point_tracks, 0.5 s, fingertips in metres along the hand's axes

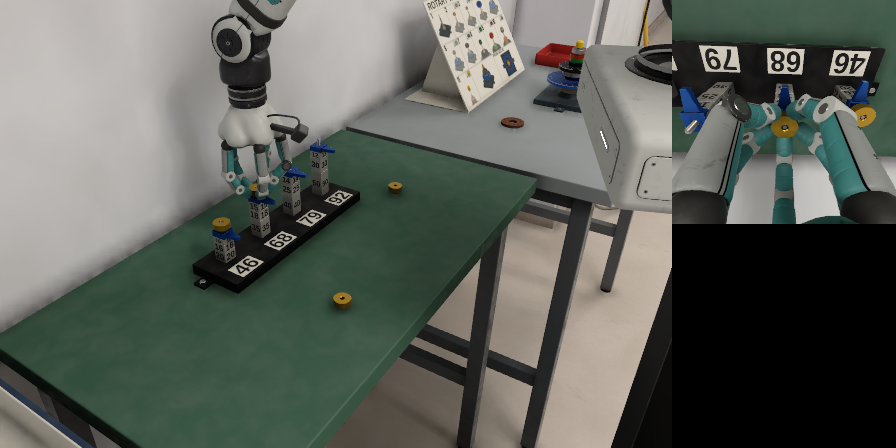R -134 -64 1027, 2 85 52, -100 5 -4, 21, tips 0 -18 145, 18 -7 146, 11 16 146, -10 15 146, -17 -5 146. Base. Camera 599, -2 -85 -53
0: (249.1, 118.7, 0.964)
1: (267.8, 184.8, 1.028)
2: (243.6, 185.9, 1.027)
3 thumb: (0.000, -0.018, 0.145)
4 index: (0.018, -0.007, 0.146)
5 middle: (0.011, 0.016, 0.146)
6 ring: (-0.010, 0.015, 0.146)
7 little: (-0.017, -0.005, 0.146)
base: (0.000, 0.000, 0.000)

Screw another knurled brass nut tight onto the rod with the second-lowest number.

0: (250.0, 118.5, 0.964)
1: (259.7, 188.1, 1.017)
2: (252.5, 182.3, 1.036)
3 thumb: (0.000, 0.000, 0.134)
4 index: (-0.011, 0.005, 0.127)
5 middle: (-0.005, -0.008, 0.127)
6 ring: (0.006, -0.009, 0.127)
7 little: (0.009, 0.002, 0.128)
